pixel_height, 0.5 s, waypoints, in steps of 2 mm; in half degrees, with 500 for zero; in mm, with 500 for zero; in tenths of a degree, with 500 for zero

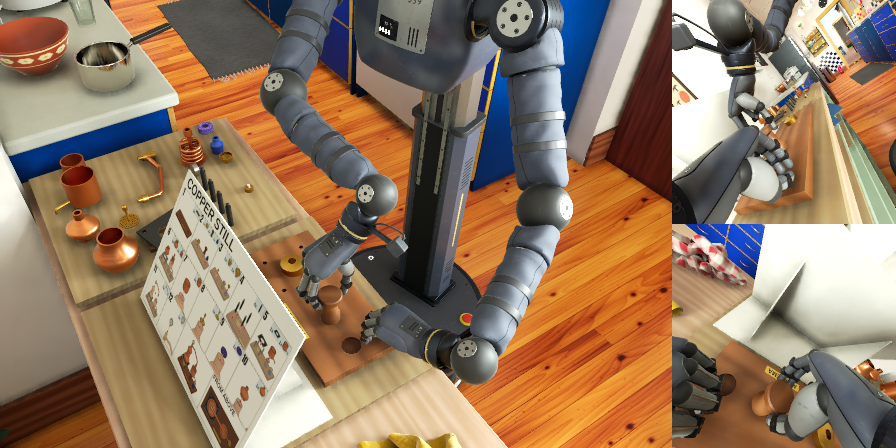R -17 865 698, 0 100 0, -88 0 -47, 42, tips 15 14 124, 23 72 126, 5 70 125, -10 43 56, -22 42 51. L 84 915 649, -38 87 33, 65 50 -58, 2, tips 15 -39 123, 21 -56 125, 4 -56 126, -12 -57 122, -27 -59 109. Base. Camera 1758, 0 70 72, 100 0 0

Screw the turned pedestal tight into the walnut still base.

R327297445501500500511t501498499i501508500m501510500r500497505l500498505 L381335415501500499523t498523504m500500500r500500500l500500500 B500500500
